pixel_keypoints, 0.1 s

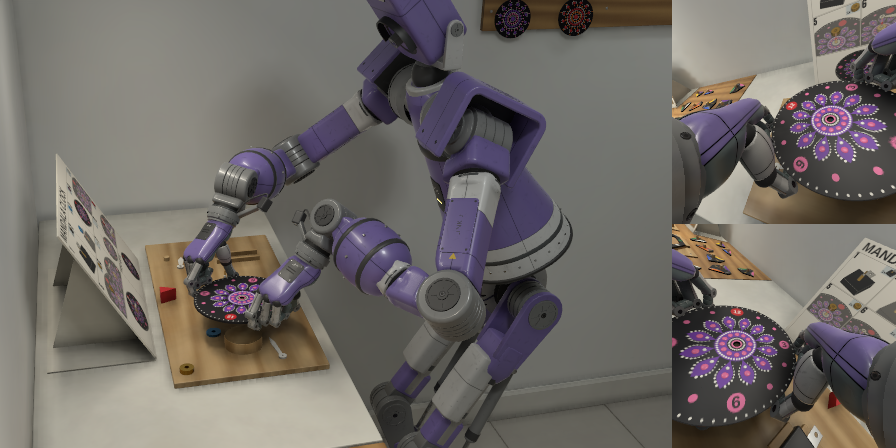R -235 135 1799, 11 96 26, -69 26 -68, 35, tips 15 12 111, 15 81 112, 6 44 75, -10 40 66. L -119 181 1703, -18 84 52, 68 -28 68, 35, tips 15 -12 111, 15 -81 112, 6 -44 74, -10 -40 66. Base. Camera 921, 3 -92 -40

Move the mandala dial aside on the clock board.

R374493522392574519371585523t500500499i501499500m501500500r500500500 L436546515438619513418631518t501499500i501501500m501500501r500500500 B500500500
